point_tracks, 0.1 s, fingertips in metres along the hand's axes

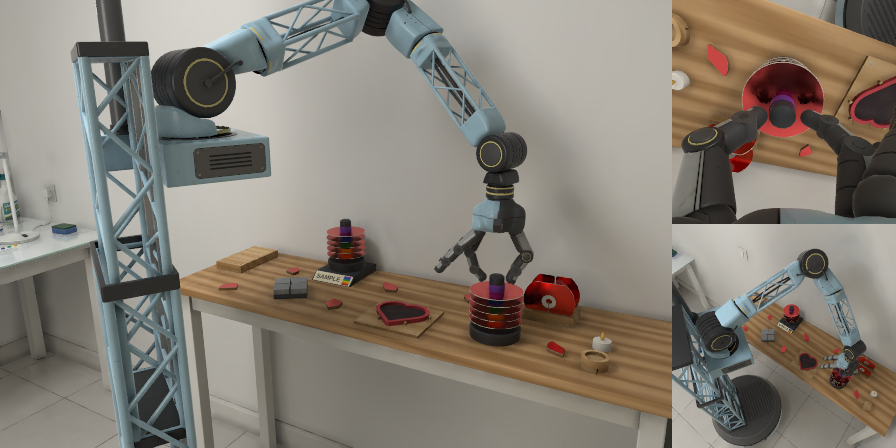R 366 112 1294, 3 97 26, -94 -6 34, 41, tips 0 -33 176, 30 125 157, 0 31 178, -30 124 157. Camera 1403, -3 -97 -25
0: (497.6, 221.4, 1.264)
1: (509.3, 273.4, 1.284)
2: (481.7, 271.0, 1.305)
3 thumb: (0.000, -0.033, 0.176)
4 index: (0.030, 0.125, 0.157)
5 middle: (0.000, 0.031, 0.178)
6 ring: (-0.030, 0.124, 0.157)

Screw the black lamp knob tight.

0: (497.3, 221.0, 1.263)
1: (508.6, 271.2, 1.295)
2: (482.3, 272.5, 1.294)
